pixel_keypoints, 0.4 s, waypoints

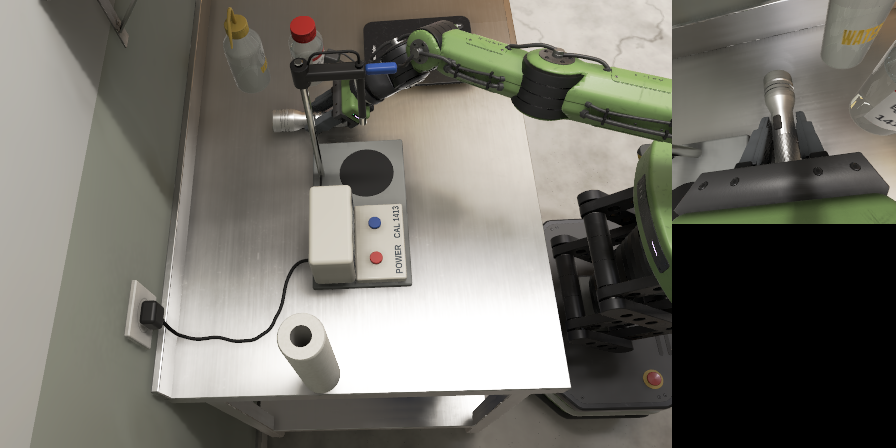R -43 -203 1147, -72 30 62, -1 -91 42, 34. Camera 971, -8 -42 -90

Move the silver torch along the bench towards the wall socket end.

R523299496477347502477333490
